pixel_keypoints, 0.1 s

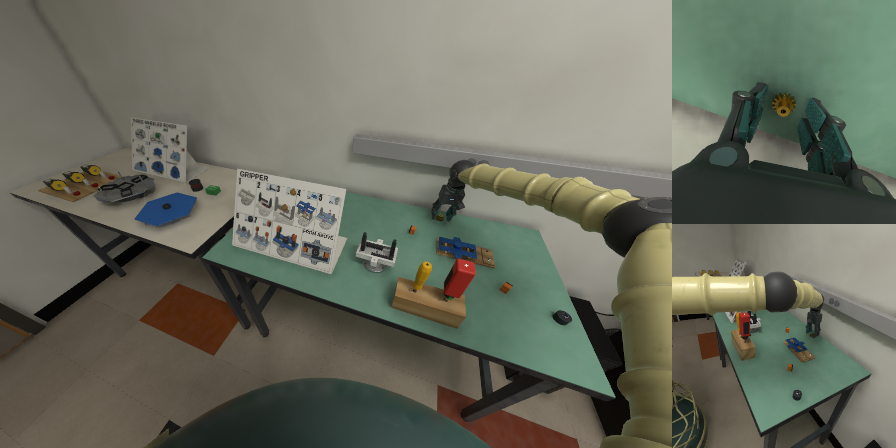R 469 -44 993, 3 63 78, -98 -12 14, 51. Base. Camera 658, 0 -75 -66

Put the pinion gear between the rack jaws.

R614454500607484503600483497 B500500500
